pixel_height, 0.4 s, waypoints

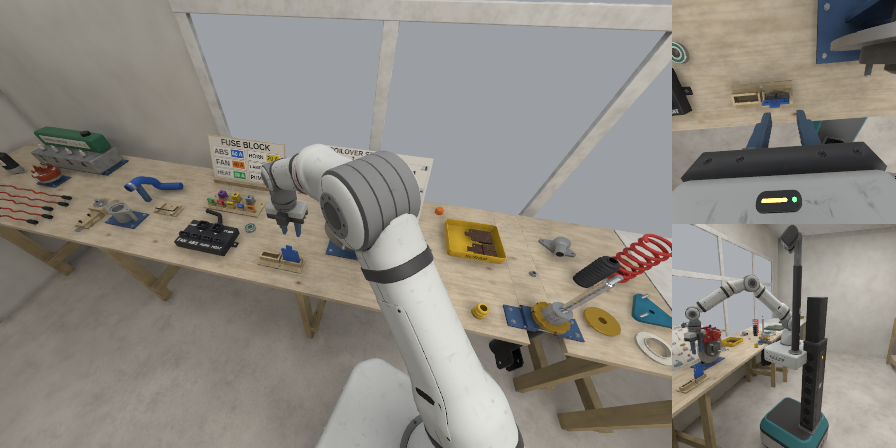R -142 580 497, 1 100 3, 97 0 -23, 36. Base. Head 31 48. Camera 765, 0 74 67, 100 0 0

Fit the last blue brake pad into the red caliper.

R287239141490500503500 B500500500
